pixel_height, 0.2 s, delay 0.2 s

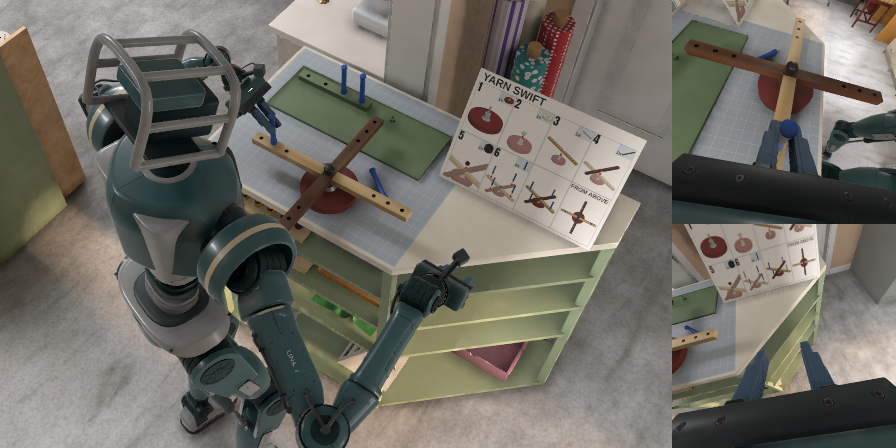R 257 1379 862, 46 64 61, 80 -1 -59, 42. L -146 1456 1348, 62 67 -41, -54 -1 -84, 14. Base. Camera 1598, 1 81 58, 100 -1 0

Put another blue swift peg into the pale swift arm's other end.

R455275219500500500500 L273126139500500500499 B500500500
